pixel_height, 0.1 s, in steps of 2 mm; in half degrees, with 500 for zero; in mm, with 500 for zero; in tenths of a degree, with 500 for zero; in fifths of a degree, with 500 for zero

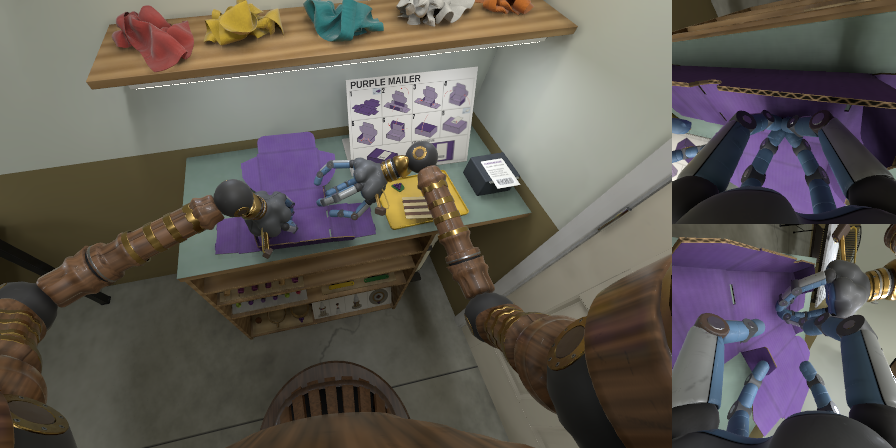R -25 691 537, -88 47 -10, -42 -66 62, 80, tips 0 -50 179, 50 0 179, 0 50 179, -49 1 179. L -153 766 498, 24 90 37, -58 43 -69, 0, tips 0 6 174, 11 -4 176, -2 -11 176, -15 -1 175. Base. Head -7 57. Camera 1644, 0 84 54, 100 0 0

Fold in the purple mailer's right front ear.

R337194483500499500499t500500500i499500500m500500500r500500500 L285222436499500501500t500501501i492504497m502508496r505501498 B500500500
